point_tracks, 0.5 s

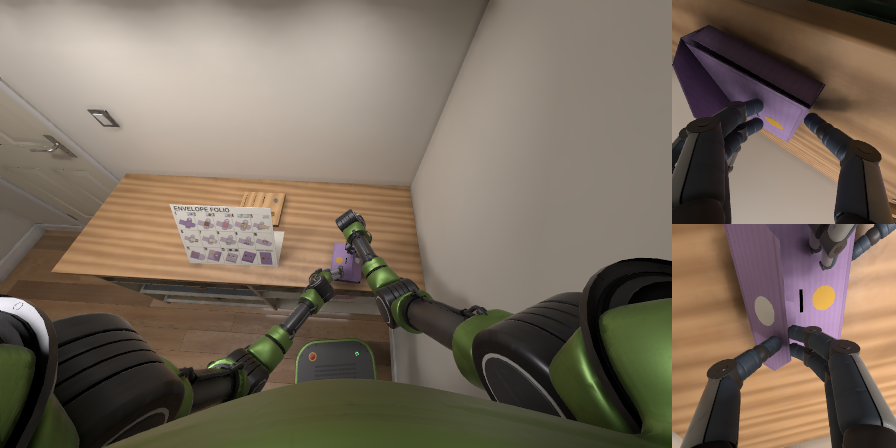R 86 121 1014, -13 51 85, -98 -19 -4, 5, tips 0 -11 144, 12 11 146, -12 11 147. L -10 210 1013, 46 -13 88, -87 15 47, 45, tips 0 31 145, 12 -31 148, -12 -31 147. Base. Camera 1827, 0 -53 -85
0: (360.0, 237.6, 0.912)
1: (356.6, 250.3, 1.014)
2: (351.3, 249.2, 1.013)
3: (0.000, -0.011, 0.144)
4: (0.012, 0.011, 0.146)
5: (-0.012, 0.011, 0.147)
10: (319.0, 278.7, 0.907)
11: (326.7, 269.8, 1.028)
12: (339.1, 269.1, 0.998)
13: (0.000, 0.031, 0.145)
14: (0.012, -0.031, 0.148)
15: (-0.012, -0.031, 0.147)
base: (0.000, 0.000, 0.000)

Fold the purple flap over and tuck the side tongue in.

0: (369.8, 241.2, 0.922)
1: (356.5, 251.3, 1.021)
2: (349.9, 248.6, 1.008)
3: (0.000, -0.017, 0.145)
4: (0.012, 0.016, 0.146)
5: (-0.012, 0.015, 0.146)
10: (319.0, 278.7, 0.907)
11: (326.7, 269.7, 1.028)
12: (339.1, 269.0, 0.997)
14: (0.012, -0.031, 0.147)
15: (-0.012, -0.030, 0.147)
